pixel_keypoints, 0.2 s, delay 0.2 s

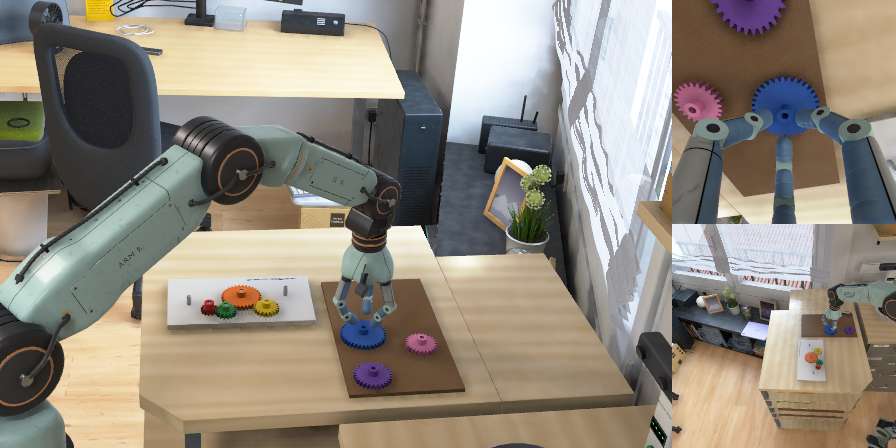R 52 162 1705, -3 86 52, -78 -34 52, 27, tips 0 -21 147, 19 11 146, -18 11 146. Base. Camera 1042, 6 -87 -50

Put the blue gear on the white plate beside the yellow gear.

R531555502540646501517629503i500500500m501500500 B500500500
